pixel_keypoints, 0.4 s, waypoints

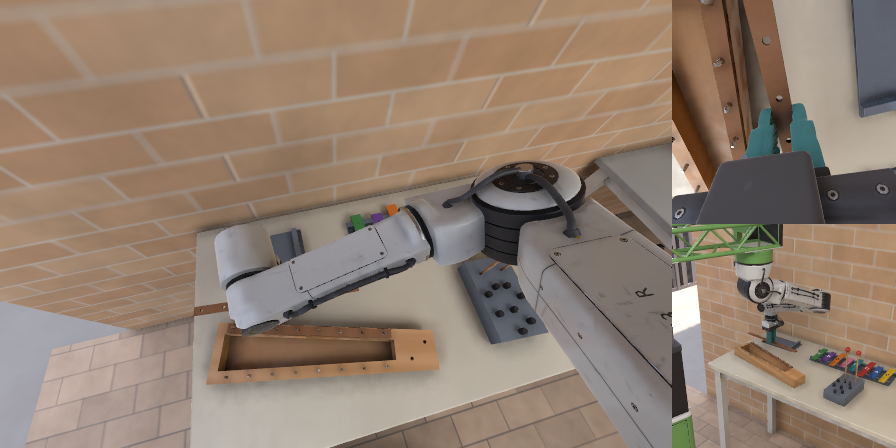R -125 158 548, 0 50 86, -15 -85 50, 17. Base. Camera 1422, 0 -51 -86

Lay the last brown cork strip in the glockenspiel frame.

R447663402458683428458667414 B500500500
